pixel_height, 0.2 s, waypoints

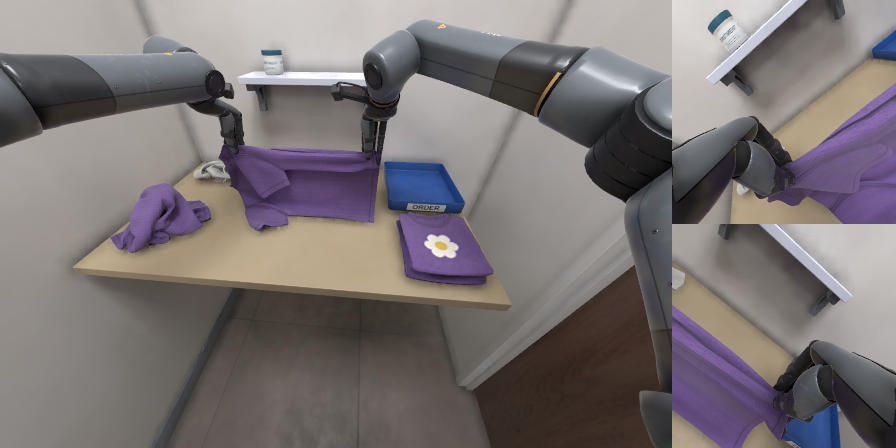R 82 236 572, 0 100 0, 9 0 100, 0, tips 16 36 124, 24 51 125, 6 53 125, -13 47 121. L -268 238 608, 0 100 0, -10 0 -100, 0, tips 16 -35 124, 24 -51 125, 6 -52 125, -13 -48 121. Base. Head 0 40. Camera 429, 0 64 77, 100 0 0

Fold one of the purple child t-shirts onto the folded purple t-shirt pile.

R367154178500500500500t506541478i498475487m500486492r500501499 L240149177500500500499t506458478i498526487m500513493r500500500
